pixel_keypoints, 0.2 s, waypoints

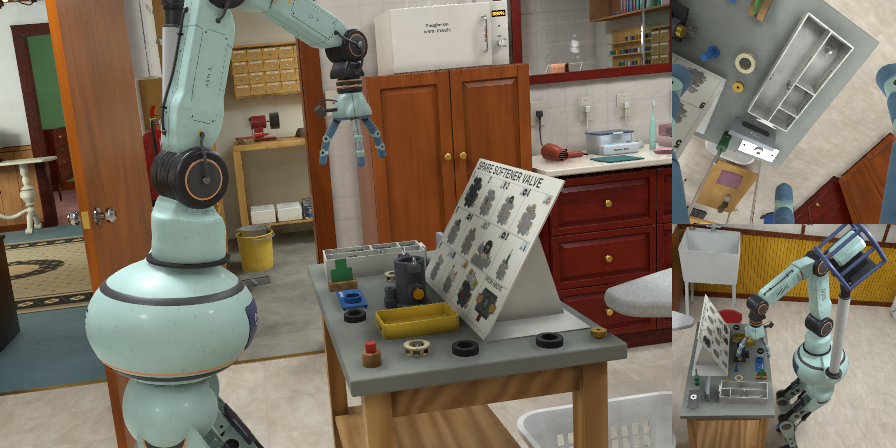R 45 -155 1608, 9 98 19, -13 -18 97, 142, tips 0 -82 147, 71 41 147, -71 41 147. Base. Camera 449, -9 -98 -19

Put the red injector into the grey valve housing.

R515330463520415469519405459t500514499i488493499m512493499 B500500500
